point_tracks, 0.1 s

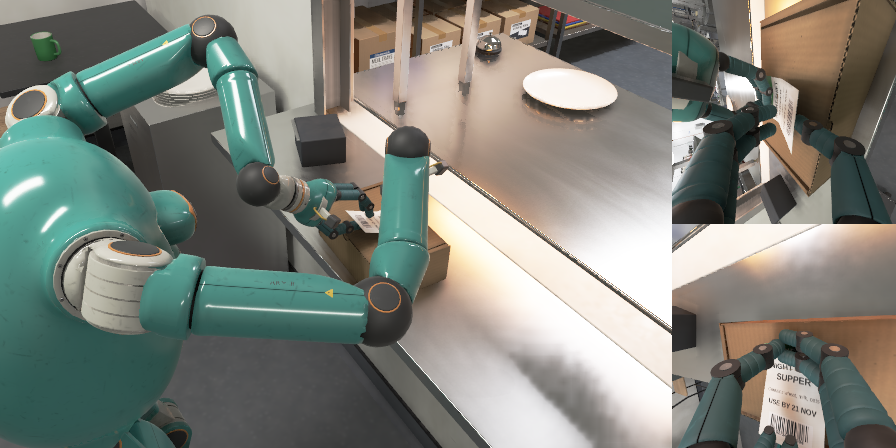R 129 -28 1223, 6 40 92, 43 82 -38, 0, tips 0 -8 144, 12 3 146, -12 0 142. L 44 -13 1172, 72 22 65, -50 81 29, 16, tips 0 17 146, 12 -16 146, -12 -16 147. Base. Camera 1737, -1 -78 -62
0: (403.8, 180.1, 1.113)
1: (398.8, 204.3, 1.226)
2: (403.6, 212.6, 1.219)
3: (0.000, -0.008, 0.144)
4: (0.012, 0.003, 0.146)
5: (-0.012, 0.000, 0.142)
10: (310.1, 200.3, 1.094)
11: (353.4, 223.6, 1.177)
12: (363.3, 207.8, 1.167)
13: (0.000, 0.017, 0.146)
14: (0.012, -0.016, 0.146)
15: (-0.012, -0.016, 0.147)
base: (0.000, 0.000, 0.000)

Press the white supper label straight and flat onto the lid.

0: (404.2, 182.5, 1.116)
1: (399.3, 206.6, 1.230)
2: (404.1, 214.9, 1.222)
3: (0.000, -0.006, 0.143)
5: (-0.012, 0.006, 0.146)
10: (304.9, 201.7, 1.088)
11: (348.8, 224.9, 1.172)
12: (358.4, 209.8, 1.162)
13: (0.000, 0.016, 0.145)
15: (-0.012, -0.015, 0.147)
